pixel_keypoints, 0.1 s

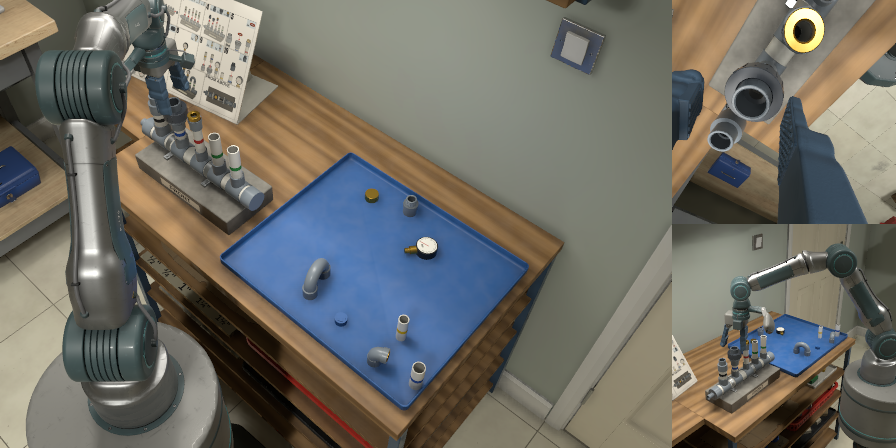R -376 -257 1453, -2 62 78, -34 73 -59, 66. Base. Camera 1209, 1 -63 -78

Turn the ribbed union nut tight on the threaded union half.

R326259500336307500337346499 B500500500
